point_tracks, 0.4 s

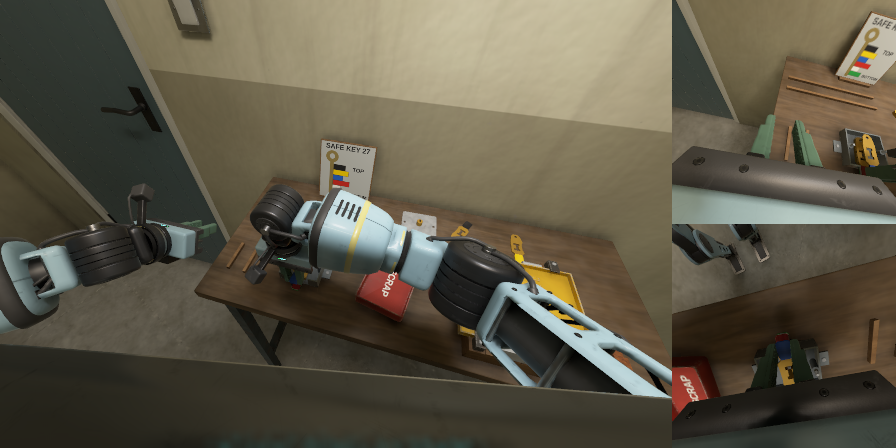R -93 118 596, 1 66 75, -96 -20 19, 19. L -290 7 584, 20 -18 96, 97 20 -17, 26. Base. Camera 1421, 0 -66 -75
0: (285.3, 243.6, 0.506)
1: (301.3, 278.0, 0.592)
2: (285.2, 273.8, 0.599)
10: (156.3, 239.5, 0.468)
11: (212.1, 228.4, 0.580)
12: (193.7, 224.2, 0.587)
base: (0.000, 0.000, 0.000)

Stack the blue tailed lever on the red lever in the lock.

0: (286.5, 243.7, 0.507)
1: (297.9, 277.4, 0.595)
2: (289.6, 275.2, 0.599)
